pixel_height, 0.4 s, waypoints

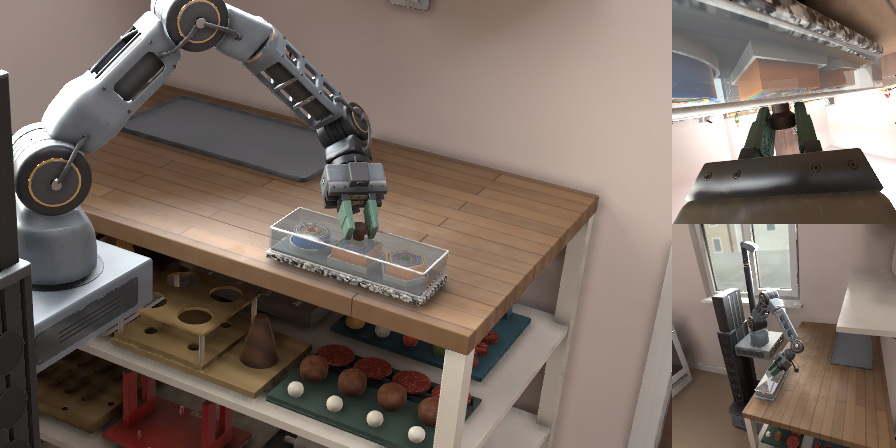R 90 742 1588, 18 58 -79, 98 0 22, 27. Base. Camera 827, 3 42 91, 100 -7 0

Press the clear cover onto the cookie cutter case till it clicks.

R359219099500500500473 B500500500
